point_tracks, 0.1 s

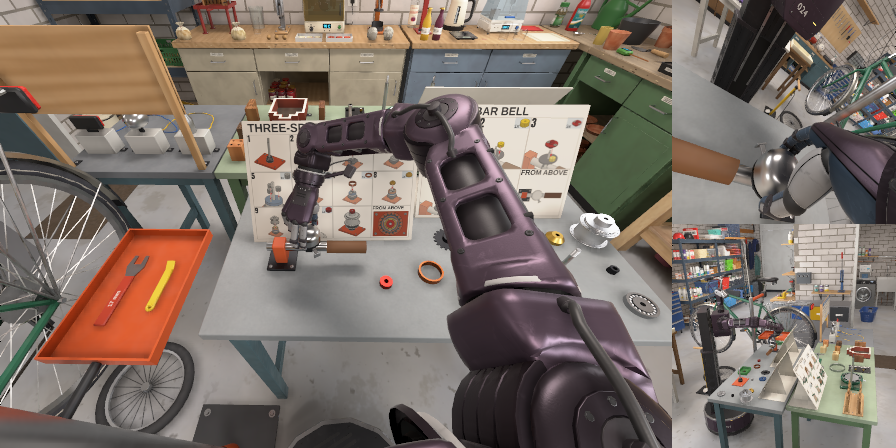R -64 23 595, -1 68 74, -36 69 -63, 54, tips 12 5 104, 20 72 105, 5 72 106, -9 34 55, -18 33 50. Base. Head -27 47. Camera 552, 0 -68 -73
0: (302.2, 193.0, 0.506)
1: (313.4, 222.1, 0.618)
2: (299.4, 245.5, 0.571)
3: (0.012, 0.005, 0.104)
4: (0.020, 0.072, 0.105)
5: (0.005, 0.072, 0.106)
6: (-0.009, 0.034, 0.055)
7: (-0.018, 0.033, 0.050)
base: (0.000, 0.000, 0.000)
head: (-0.470, 0.821)

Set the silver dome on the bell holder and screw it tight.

0: (302.3, 192.7, 0.506)
1: (313.4, 224.9, 0.612)
2: (299.9, 241.9, 0.577)
3: (0.013, 0.022, 0.103)
4: (0.019, 0.065, 0.105)
5: (0.005, 0.065, 0.105)
6: (-0.009, 0.034, 0.052)
7: (-0.017, 0.033, 0.048)
